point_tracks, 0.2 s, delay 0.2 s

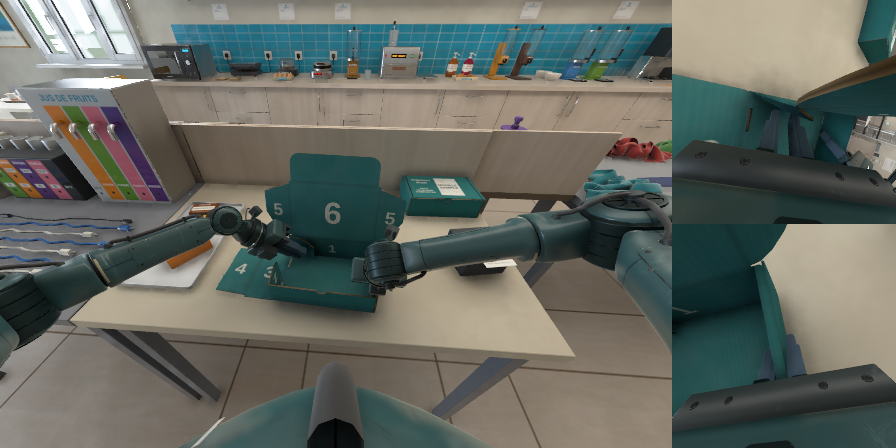R 96 137 578, 7 35 93, 99 9 -11, 9. L -100 77 624, 67 40 62, 73 -45 -51, 13. Base. Head 0 40. Camera 500, 0 -77 -64
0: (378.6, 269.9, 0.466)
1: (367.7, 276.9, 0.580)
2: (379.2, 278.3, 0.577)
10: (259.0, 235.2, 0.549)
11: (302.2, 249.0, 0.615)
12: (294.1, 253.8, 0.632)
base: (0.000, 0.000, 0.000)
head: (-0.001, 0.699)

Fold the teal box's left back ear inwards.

0: (378.1, 271.5, 0.468)
1: (369.0, 277.6, 0.581)
2: (377.0, 278.6, 0.579)
10: (228.4, 218.8, 0.505)
11: (276.5, 239.7, 0.570)
12: (268.0, 244.7, 0.586)
head: (-0.001, 0.701)
